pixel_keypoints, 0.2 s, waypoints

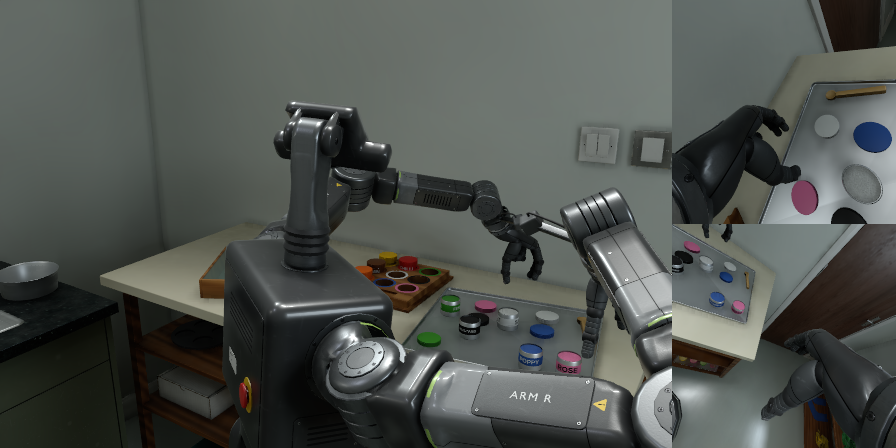R 389 160 869, 2 96 30, 75 -21 62, 96, tips 15 -12 123, 21 106 124, 4 106 125, -13 107 122, -28 104 102. L 438 124 1452, 1 96 30, -93 12 -36, 58, tips 15 -10 124, 24 -83 125, 7 -83 125, -10 -41 66, -21 -39 60. Base. Camera 646, -1 -96 -29

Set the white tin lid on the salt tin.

R779549500749686500788648500 L707513477689590478714583476t500500500i500500500m500500500r500500500l500500500 B500500500
